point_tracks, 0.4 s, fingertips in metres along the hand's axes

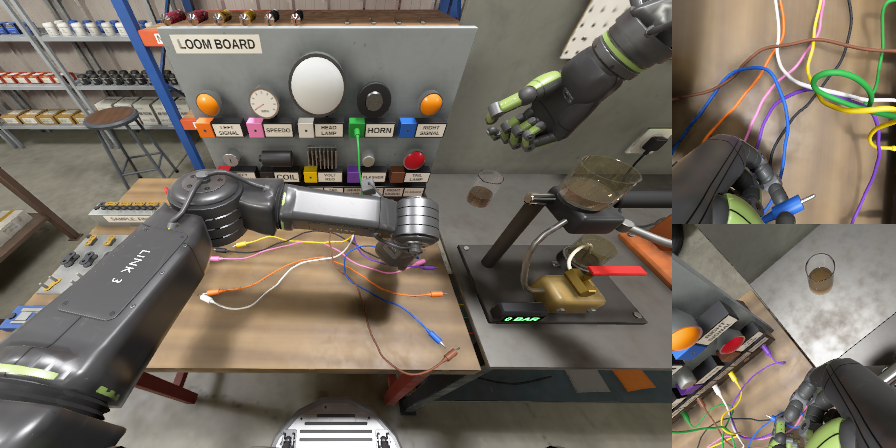R 234 -148 388, -81 33 48, 55 15 82, 11, tips 18 28 106, 17 65 108, 6 44 74, -10 40 66, -21 39 60. L 156 31 581, 54 -15 83, 53 -70 -47, 0, tips 18 -35 106, 19 -56 108, 7 -45 62, -10 -43 56, -22 -41 51. Base. Head 0 47. Camera 534, 0 -68 -73
0: (581.7, 83.4, 0.330)
1: (482.7, 124.7, 0.375)
2: (483.8, 133.9, 0.401)
3 thumb: (0.018, 0.028, 0.106)
4 index: (0.017, 0.065, 0.108)
5 middle: (0.006, 0.044, 0.074)
6 ring: (-0.010, 0.040, 0.066)
7 little: (-0.021, 0.039, 0.060)
10: (382.0, 248.0, 0.481)
11: (404.0, 233.0, 0.576)
12: (398.3, 238.8, 0.586)
13 thumb: (0.018, -0.035, 0.106)
14 index: (0.019, -0.056, 0.108)
15 middle: (0.007, -0.045, 0.062)
16 ring: (-0.010, -0.043, 0.056)
17 little: (-0.022, -0.041, 0.051)
base: (0.000, 0.000, 0.000)
head: (0.000, 0.822)

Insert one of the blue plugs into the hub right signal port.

0: (580.7, 84.1, 0.331)
1: (482.2, 125.3, 0.376)
2: (483.3, 134.5, 0.402)
4 index: (0.017, 0.065, 0.107)
10: (374.2, 232.7, 0.577)
11: (401.2, 219.4, 0.656)
12: (396.3, 223.8, 0.669)
13 thumb: (0.019, -0.050, 0.097)
14 index: (0.022, -0.042, 0.099)
17 little: (-0.021, -0.041, 0.052)
head: (0.002, 0.821)
